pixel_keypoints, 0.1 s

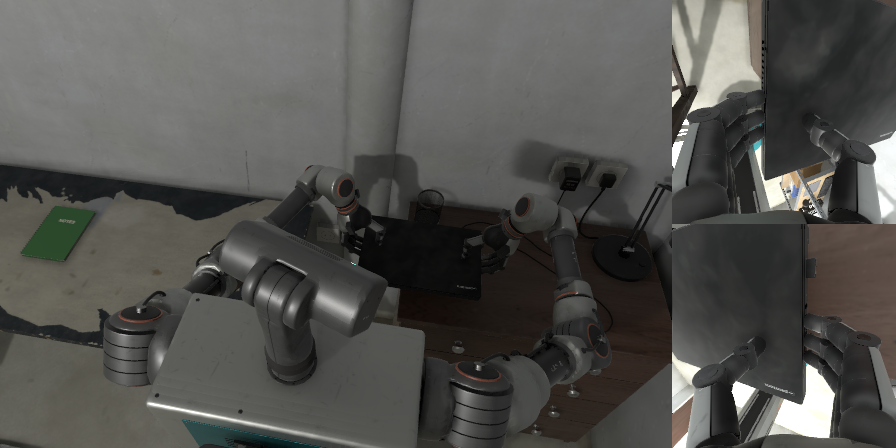R 380 95 1349, -39 54 75, 90 39 19, 40, tips 0 -29 145, 23 28 147, 0 28 147, -23 28 147. L 90 53 1386, 38 65 66, 91 -13 -40, 39, tips 0 29 145, 23 -27 146, 0 -28 146, -23 -28 147. Base. Camera 1225, 0 -64 -76

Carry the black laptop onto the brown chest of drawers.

R661515499625544499639553498t500500500i500476492m500477493r500475493 L519485494543526495529529492t500500499i500520494m500524493r500526492 B501450500
